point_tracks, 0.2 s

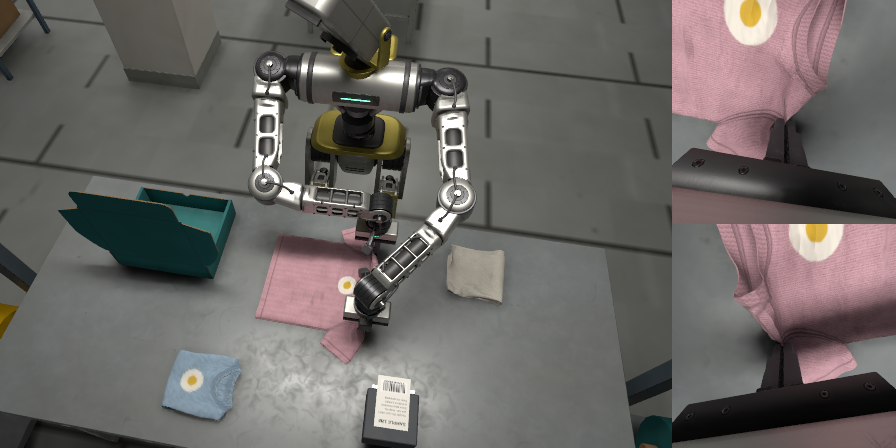R 108 70 1357, -1 53 85, -99 -13 7, 2. L 74 263 1234, -2 53 85, 99 14 -7, 3. Base. Camera 1207, 0 -54 -84
0: (376.4, 225.1, 1.255)
1: (376.6, 247.8, 1.356)
2: (368.8, 246.8, 1.357)
10: (366.7, 306.1, 1.132)
11: (367.6, 324.4, 1.233)
12: (359.1, 323.1, 1.235)
base: (0.000, 0.000, 0.000)

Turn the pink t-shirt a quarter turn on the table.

0: (373.7, 221.2, 1.243)
1: (374.9, 244.5, 1.343)
2: (366.3, 243.4, 1.345)
10: (363.4, 302.9, 1.120)
11: (365.5, 321.5, 1.220)
12: (356.2, 320.1, 1.222)
